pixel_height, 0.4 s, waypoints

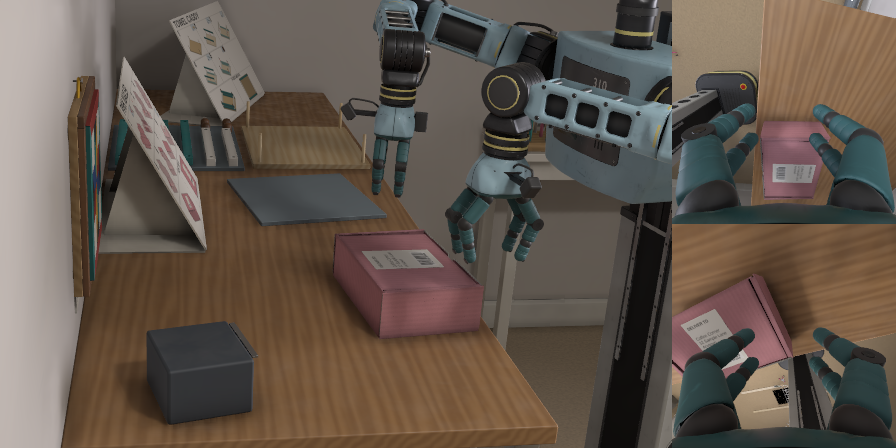R 117 500 1613, -3 100 -2, 11 2 99, 60, tips 18 -38 131, 19 38 131, -19 38 131, -19 -38 131. L 238 484 1280, -4 100 -1, -95 -4 -31, 60, tips 18 38 131, 19 -38 131, -19 -38 131, -19 38 131. Base. Camera 661, 2 34 94, 100 -6 0

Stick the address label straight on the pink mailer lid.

R374162172500530500500t500499500i500500500m500500500r500500500 L489247177500500500501t500500500i500500500m500500500r500500500 B500500500
